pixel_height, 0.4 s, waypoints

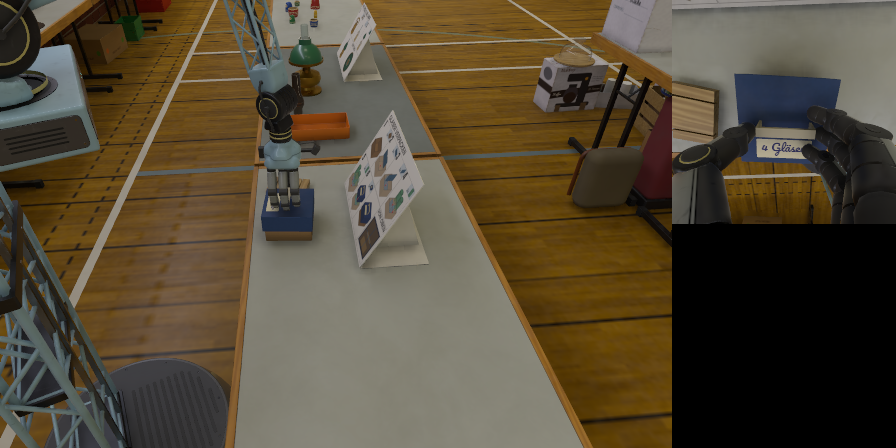R -151 772 1127, 2 100 -1, 0 -1 -100, 79, tips 0 -50 176, 30 38 177, 0 52 178, -30 38 178. Base. Camera 893, -1 62 79, 100 1 0

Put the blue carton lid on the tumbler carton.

R283181164500500500526t500486500i500521501m500514500r500522500 B500500500
